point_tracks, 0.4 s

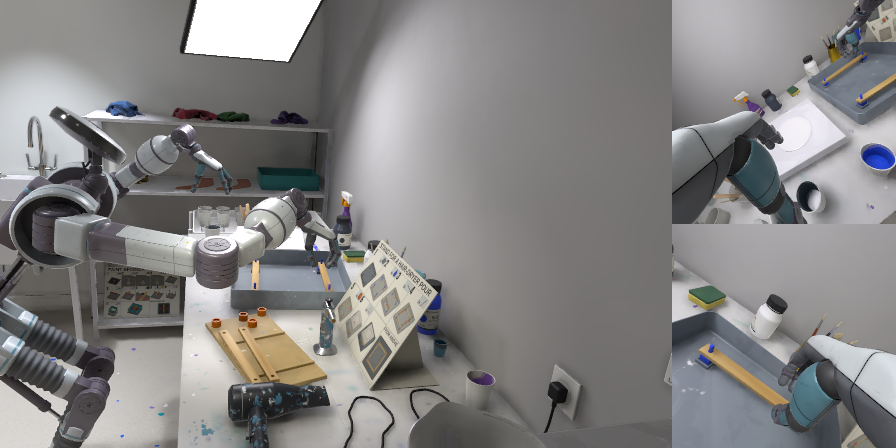R -53 137 1885, -4 97 24, 98 -1 20, 31, tips 21 32 154, 30 84 154, 5 84 154. L -536 -146 2246, -7 96 28, -99 -4 -13, 119, tips 21 14 152, 30 -130 154, 6 -130 154. Base. Camera 1560, 8 -96 -27
0: (321.2, 228.8, 1.857)
1: (313.1, 261.3, 1.880)
2: (327.2, 261.0, 1.890)
3: (0.021, 0.032, 0.154)
4: (0.030, 0.084, 0.154)
5: (0.005, 0.084, 0.154)
10: (209.9, 161.2, 2.213)
11: (193.0, 188.2, 2.237)
12: (226.2, 189.7, 2.255)
13: (0.021, 0.014, 0.152)
14: (0.030, -0.130, 0.154)
15: (0.006, -0.130, 0.154)
base: (0.000, 0.000, 0.000)

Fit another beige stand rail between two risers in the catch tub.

0: (311.9, 236.6, 1.759)
1: (303.0, 270.7, 1.781)
2: (317.9, 270.2, 1.794)
10: (210.1, 161.1, 2.212)
11: (193.2, 188.1, 2.236)
12: (226.4, 189.6, 2.254)
